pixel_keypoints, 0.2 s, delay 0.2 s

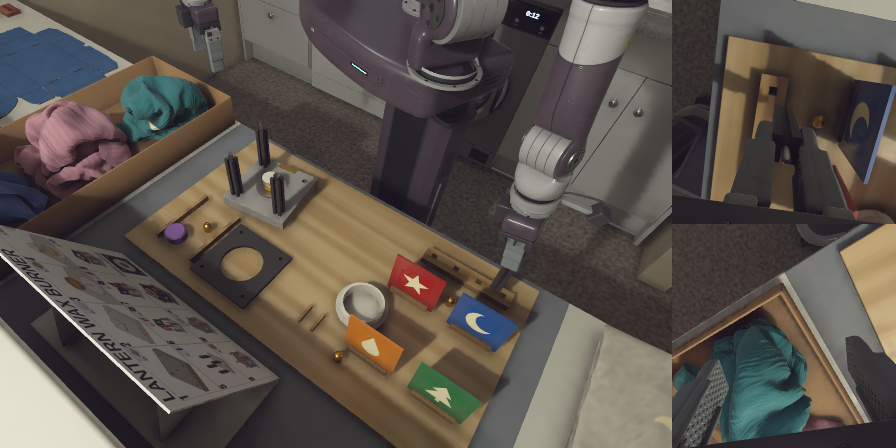R -297 -393 958, -6 63 78, 56 67 -50, 94. L 305 56 705, 8 70 71, -59 61 -53, 19. Base. Camera 720, 6 -63 -78

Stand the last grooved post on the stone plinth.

R361167500363231500382265500 L618440504605528508614511502 B500500500
